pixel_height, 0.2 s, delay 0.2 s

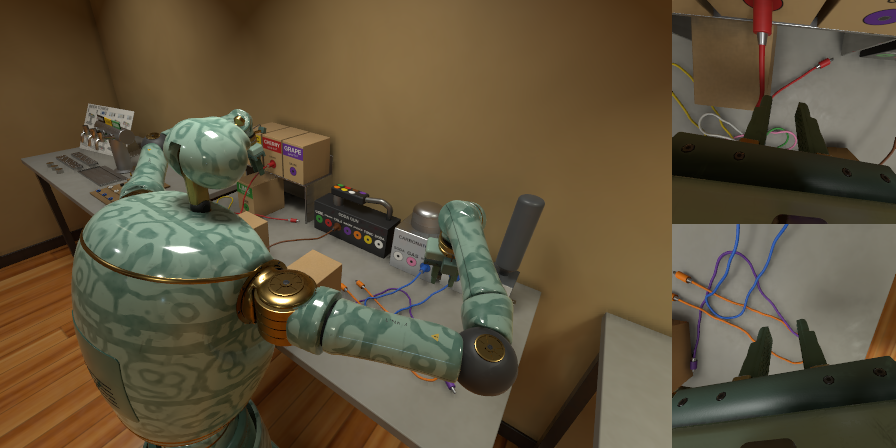R 288 530 635, 7 97 24, 96 0 -28, 30. L -285 502 1232, 19 96 21, 70 1 -71, 29. Base. Camera 732, 2 51 86, 100 -4 0

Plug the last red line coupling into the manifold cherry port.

R441279202 L267185180498538501500 B500500500
